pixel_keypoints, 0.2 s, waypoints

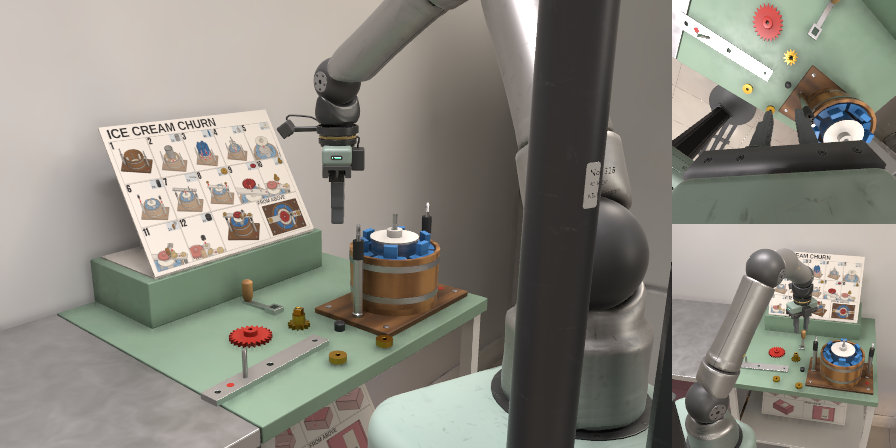R 3 -18 1131, 0 96 27, 3 -27 96, 31. Base. Camera 512, -1 -96 -27

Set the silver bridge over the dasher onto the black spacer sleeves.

R483398473486511470481497476
